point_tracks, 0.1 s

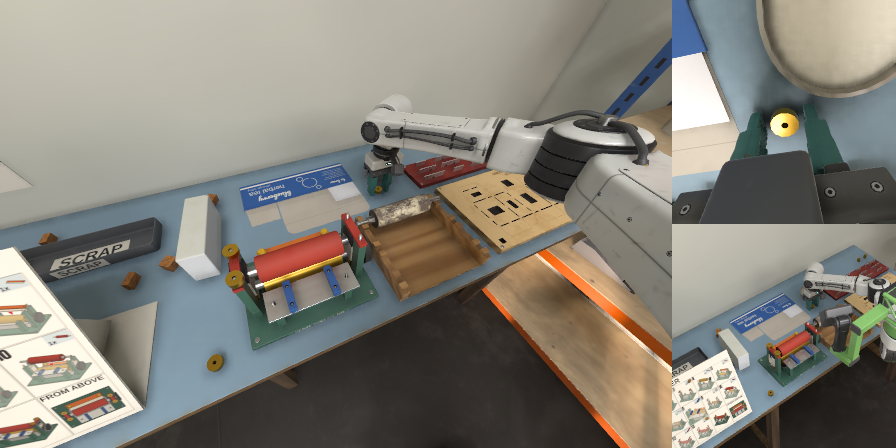R 131 -110 696, 0 65 76, 92 -29 25, 39. Base. Head -25 50. Camera 477, 0 -64 -76
0: (383.6, 153.4, 0.605)
1: (368.8, 189.9, 0.689)
2: (385.4, 185.1, 0.703)
base: (0.000, 0.000, 0.000)
head: (-0.439, 0.870)

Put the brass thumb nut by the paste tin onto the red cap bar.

0: (383.6, 153.4, 0.605)
1: (374.3, 188.3, 0.694)
2: (380.0, 186.7, 0.699)
